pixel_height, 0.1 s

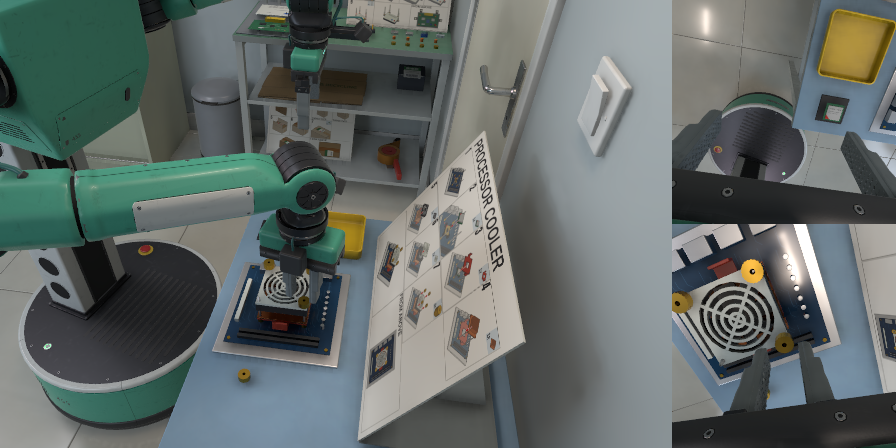R -27 572 504, 0 100 -1, 95 -1 -31, 27. L -32 450 853, -1 100 0, -12 0 -99, 110. Camera 675, 3 66 76, 100 -4 0

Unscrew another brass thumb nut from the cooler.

R304296085500531500500 L308106225
